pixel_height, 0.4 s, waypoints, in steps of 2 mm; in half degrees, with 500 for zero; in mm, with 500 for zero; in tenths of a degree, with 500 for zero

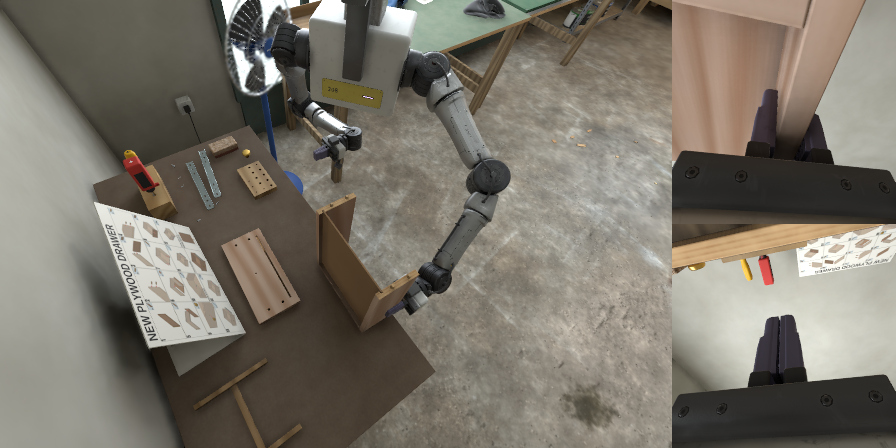R -30 882 868, -83 1 -56, 56 0 -83, 0. L 182 831 254, -85 -1 -53, 53 0 -85, 15. Base. Camera 1700, 4 85 53, 100 -5 0

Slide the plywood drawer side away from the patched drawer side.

R316154409500500500505 L400325435500497499486 B500500500
